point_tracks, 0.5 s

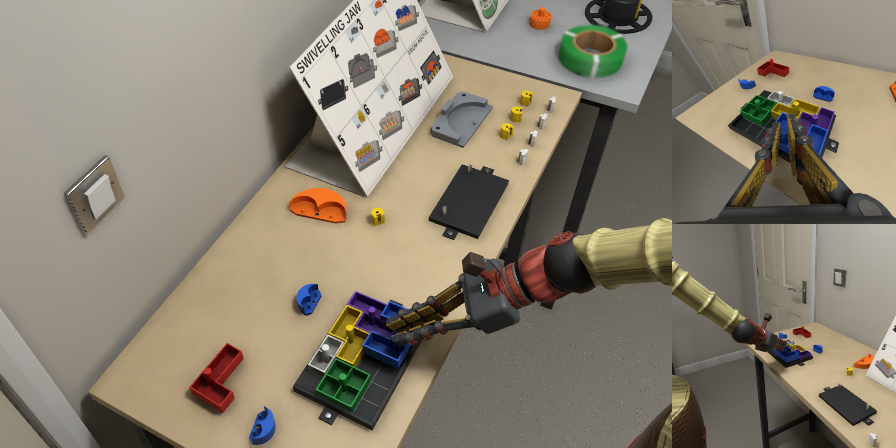R 106 166 1094, -80 41 44, -2 -75 66, 11. Base. Camera 1014, -5 -65 -75
0: (471.8, 302.3, 1.040)
1: (404.3, 338.5, 1.084)
2: (402.6, 321.7, 1.104)
base: (0.000, 0.000, 0.000)

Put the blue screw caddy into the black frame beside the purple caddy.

0: (471.3, 306.2, 1.050)
1: (404.1, 339.0, 1.096)
2: (403.0, 328.1, 1.109)
